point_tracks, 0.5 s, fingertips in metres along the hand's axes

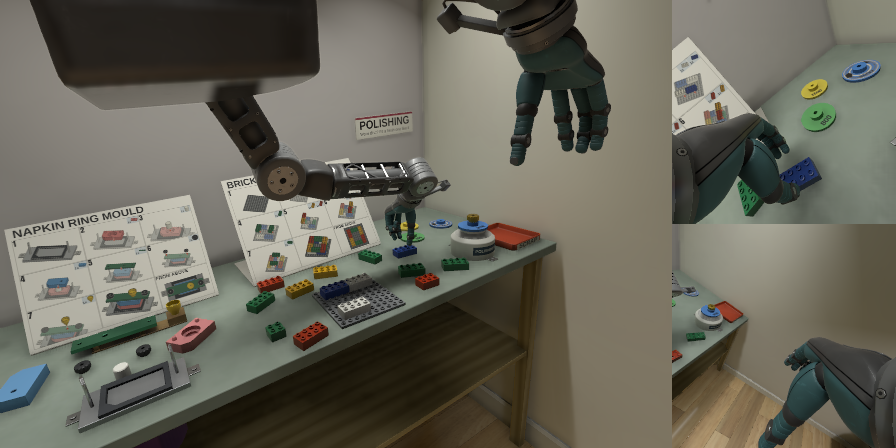R 267 -95 445, 9 94 32, 86 -24 45, 96, tips 15 -12 123, 21 106 124, 4 106 125, -13 107 122. L 194 41 1020, 10 95 31, 40 24 -88, 45, tips 15 -16 124, 23 -77 125, 6 -77 125, -10 -40 66. Base. Camera 430, -9 -94 -32
0: (555.9, 42.8, 0.407)
1: (517.1, 154.6, 0.419)
2: (571.8, 141.6, 0.471)
3 thumb: (0.015, -0.012, 0.123)
4 index: (0.021, 0.106, 0.124)
5 middle: (0.004, 0.106, 0.125)
6 ring: (-0.013, 0.107, 0.122)
10: (400.3, 196.9, 0.983)
11: (408.6, 240.3, 0.991)
12: (395.7, 233.9, 1.049)
13 thumb: (0.015, -0.016, 0.124)
14 index: (0.023, -0.077, 0.125)
15 middle: (0.006, -0.077, 0.125)
16 ring: (-0.010, -0.040, 0.066)
base: (0.000, 0.000, 0.000)

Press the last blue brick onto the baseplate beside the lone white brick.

0: (556.1, 42.9, 0.407)
1: (517.3, 154.6, 0.419)
2: (571.9, 141.7, 0.471)
10: (400.5, 198.4, 0.984)
11: (408.9, 241.7, 0.992)
12: (396.2, 235.3, 1.050)
13 thumb: (0.015, -0.017, 0.124)
